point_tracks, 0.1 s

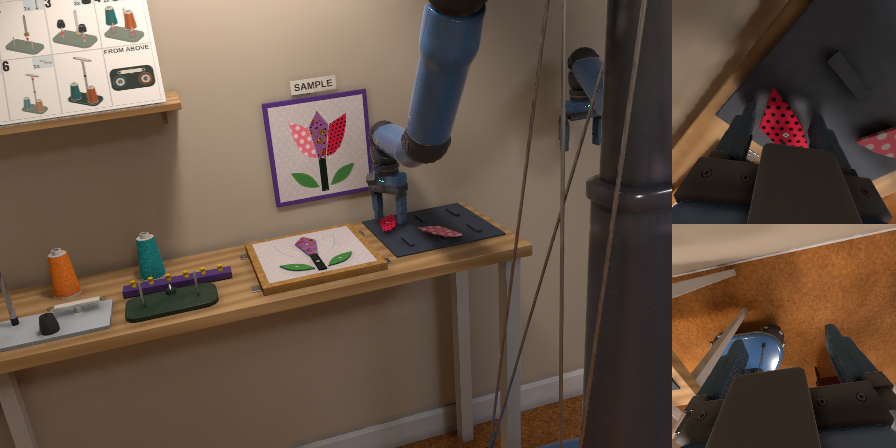R 683 -225 1762, 10 93 35, 96 -19 22, 94. L 146 -20 1699, 10 93 35, 76 15 -63, 64. Base. Camera 614, -10 -93 -35
0: (581.1, 99.2, 1.721)
1: (561.8, 145.6, 1.750)
2: (597.3, 139.0, 1.775)
10: (385.9, 172.6, 1.657)
11: (402.3, 217.6, 1.672)
12: (376.7, 213.2, 1.725)
base: (0.000, 0.000, 0.000)

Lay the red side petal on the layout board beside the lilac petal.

0: (581.1, 99.2, 1.720)
1: (561.8, 145.6, 1.749)
2: (597.3, 139.0, 1.775)
10: (386.0, 172.8, 1.656)
11: (401.7, 217.7, 1.673)
12: (377.6, 213.6, 1.723)
